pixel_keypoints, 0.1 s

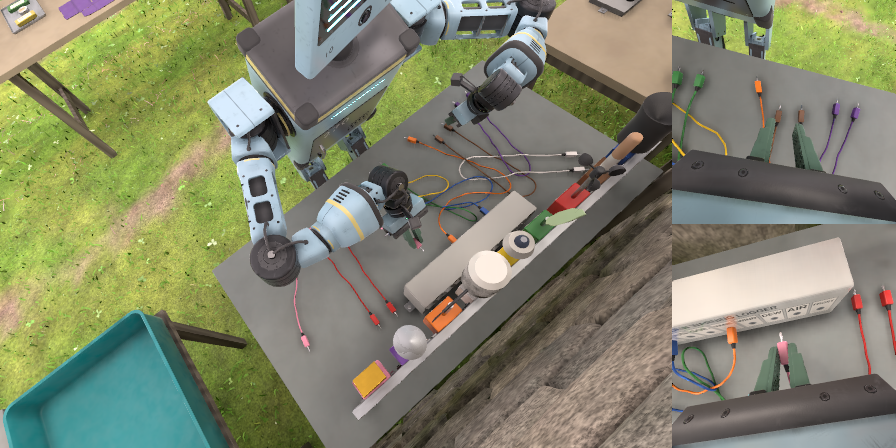R 211 45 912, 44 68 59, -76 63 -15, 13. L 344 -312 1002, -17 0 98, 77 -63 13, 26. Base. Camera 972, -16 -40 -90

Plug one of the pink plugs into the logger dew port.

R569483534586525530580532532 L639319499 B500500500
